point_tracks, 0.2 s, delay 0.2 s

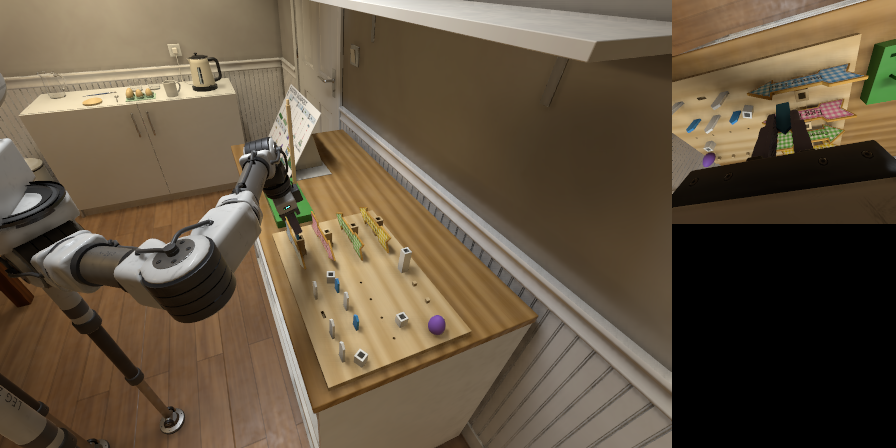R -107 7 846, 25 71 66, -37 -56 74, 19. Base. Camera 1498, 1 -78 -62
0: (278.3, 190.2, 0.767)
1: (296.9, 229.7, 0.832)
2: (292.9, 221.4, 0.861)
base: (0.000, 0.000, 0.000)

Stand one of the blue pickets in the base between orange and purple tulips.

0: (268.9, 172.3, 0.846)
1: (285.7, 207.9, 0.918)
2: (284.0, 204.3, 0.933)
